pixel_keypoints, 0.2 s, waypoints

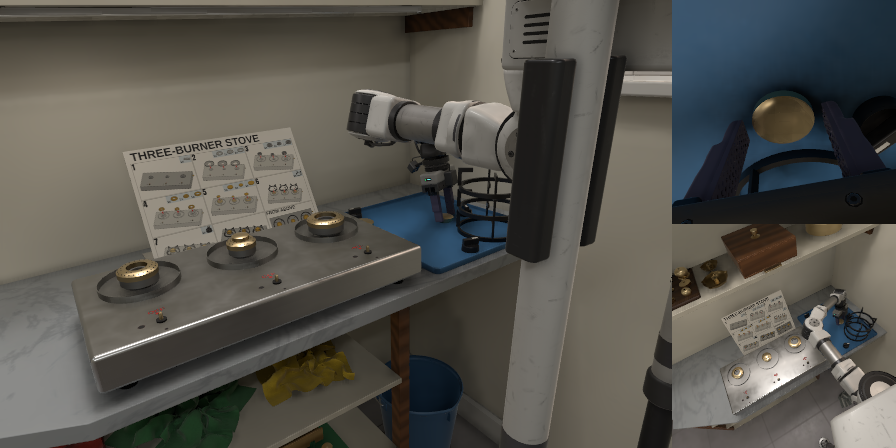R 291 -28 1237, 22 95 22, 62 -31 72, 58. Base. Camera 1269, -6 -94 -35

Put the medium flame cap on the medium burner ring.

R600418500603485512610480488 B500500500
